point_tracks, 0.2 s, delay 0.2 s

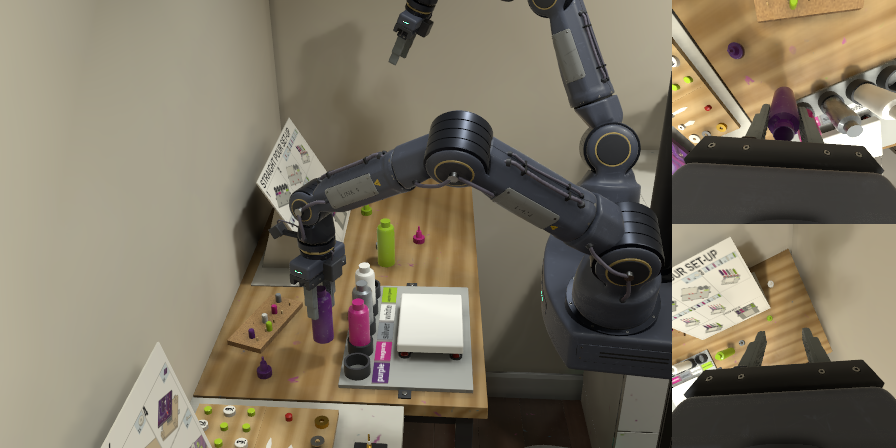R 155 -416 1878, -31 73 61, 45 -45 77, 52. L -28 156 1446, 5 88 48, 60 -41 69, 39. Base. Camera 951, -6 -88 -48
0: (416.1, 11.0, 1.805)
1: (392.1, 58.8, 1.850)
2: (403.4, 50.8, 1.906)
10: (316.3, 251.0, 1.388)
11: (329.5, 297.8, 1.466)
12: (310.3, 312.8, 1.425)
base: (0.000, 0.000, 0.000)

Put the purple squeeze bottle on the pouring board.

0: (416.2, 10.9, 1.805)
1: (392.2, 58.7, 1.850)
2: (403.5, 50.7, 1.905)
10: (345.3, 259.7, 1.339)
11: (351.4, 313.0, 1.403)
12: (345.0, 318.3, 1.389)
